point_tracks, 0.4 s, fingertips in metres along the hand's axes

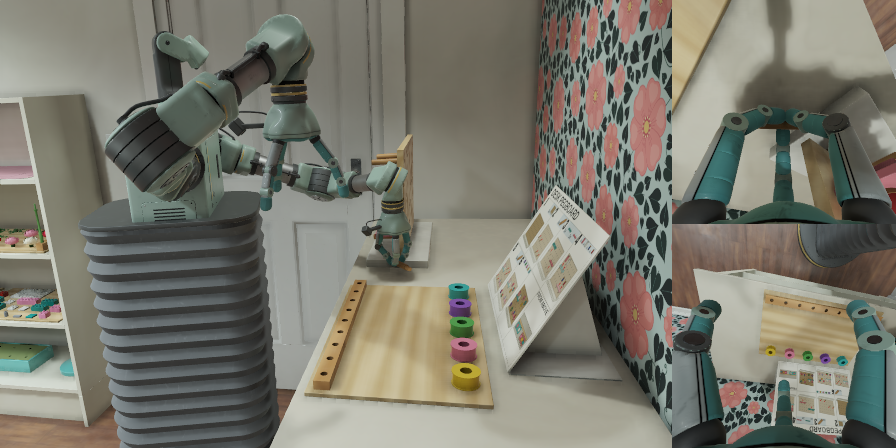R -69 -55 893, 5 96 27, 50 -25 83, 142, tips 0 -82 147, 71 41 147, -71 41 147. L 163 103 1453, 7 94 35, -89 -10 44, 9, tips 0 10 144, 8 -2 142, -17 -11 147. Base. Camera 530, -5 -96 -26
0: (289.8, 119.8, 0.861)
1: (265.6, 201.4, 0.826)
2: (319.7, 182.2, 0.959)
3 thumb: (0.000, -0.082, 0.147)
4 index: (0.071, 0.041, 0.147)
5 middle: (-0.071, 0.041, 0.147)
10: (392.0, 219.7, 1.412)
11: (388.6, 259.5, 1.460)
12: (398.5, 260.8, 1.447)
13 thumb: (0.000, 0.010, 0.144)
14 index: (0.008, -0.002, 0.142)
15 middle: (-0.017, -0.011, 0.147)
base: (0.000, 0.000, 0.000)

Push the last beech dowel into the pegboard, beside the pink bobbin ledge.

0: (289.9, 119.9, 0.861)
1: (265.7, 201.4, 0.826)
2: (319.9, 182.2, 0.960)
10: (392.0, 217.9, 1.406)
11: (390.0, 257.7, 1.454)
12: (396.8, 258.6, 1.445)
13 thumb: (0.000, 0.005, 0.142)
14 index: (0.003, -0.003, 0.140)
15 middle: (-0.002, 0.000, 0.139)
